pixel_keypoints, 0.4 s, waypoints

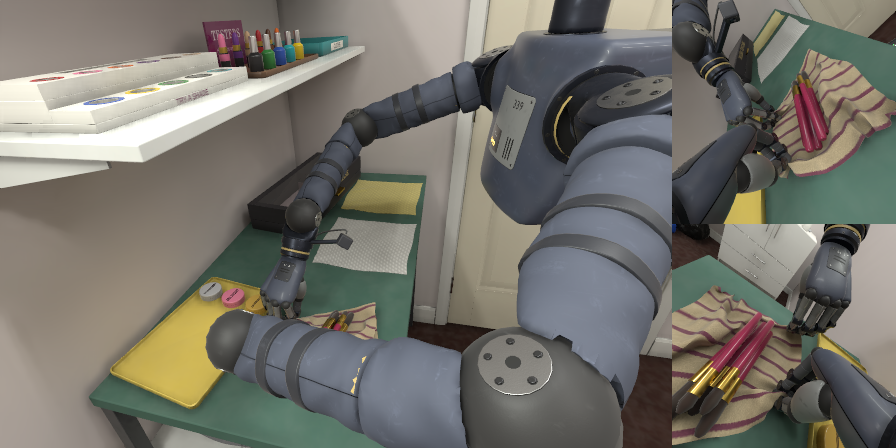R -88 204 746, 5 86 50, -43 47 -77, 0, tips 13 40 125, 21 51 126, 3 51 126, -13 47 122, -28 49 109. L -114 253 616, -15 84 53, -17 50 -85, 0, tips 16 -63 118, 22 -67 125, 4 -60 123, -13 -63 122, -27 -65 110. Base. Camera 1021, -6 -86 -50

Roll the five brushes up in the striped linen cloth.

R461566469463627480458637479t505531485i498482492m501491496r500500500l500501500 L447641493437721494440706494t502491495i499510497m500501500r500499500l500499500 B500500500
